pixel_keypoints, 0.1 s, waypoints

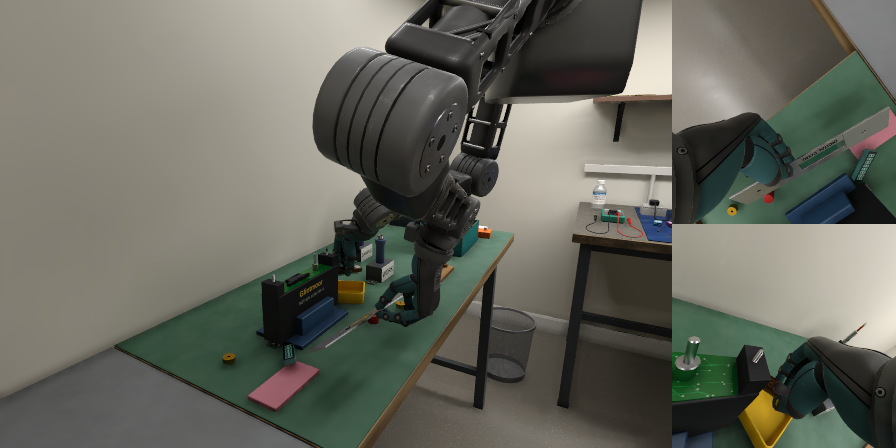R 23 108 999, -4 93 38, -36 -37 86, 16, tips 15 30 124, 24 61 125, 7 61 126, -11 43 56. L 88 156 742, -69 42 59, -45 -89 11, 0, tips 15 -41 124, 24 -53 126, 6 -53 124, -10 -43 56. Base. Camera 432, -1 -97 -24

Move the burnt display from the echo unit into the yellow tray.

R511499502509568509506563495t501519494i498493498m499490496r500500500 L601592500543614501550633500t501476490i496515493m499510495r500500500 B500500500
